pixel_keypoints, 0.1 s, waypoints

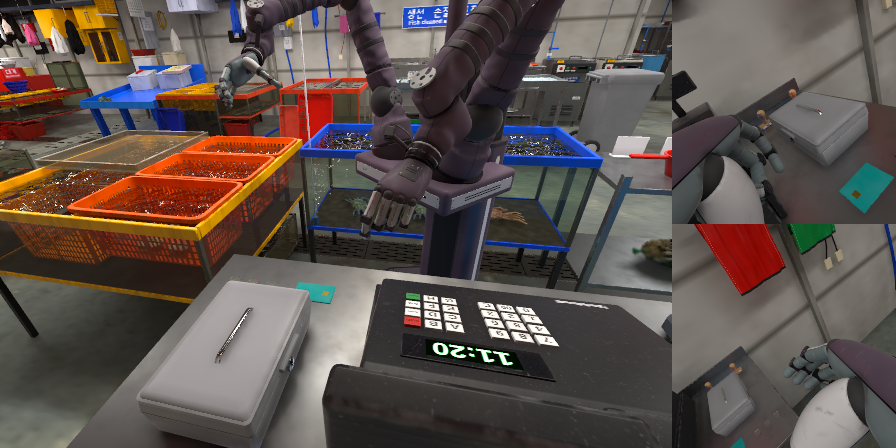R -211 -342 845, 48 78 -40, -87 36 -33, 114, tips 15 -24 137, 21 109 141, 4 109 141, -13 110 136, -28 111 118. L 74 17 626, -27 86 44, 53 -25 81, 35, tips 15 -6 129, 15 -78 130, 6 -35 80, -9 -32 70, -22 -32 62. Camera 476, -4 -87 -49

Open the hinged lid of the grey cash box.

R401259500442291500392309499 L527429437515533376500534372t500501500i499499500m501500501r500499500l500500501
